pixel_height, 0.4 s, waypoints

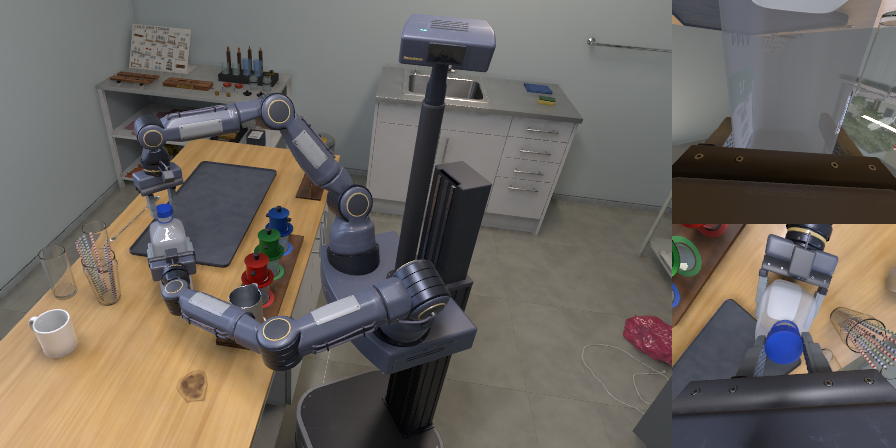R -414 725 1070, 0 100 0, -74 0 -67, 43. L -416 843 1073, -36 1 93, -93 0 -36, 89. Base. Camera 992, 3 57 82, 100 -6 0

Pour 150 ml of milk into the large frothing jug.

R169199307498503499496 L168242157500500500497 B500500500
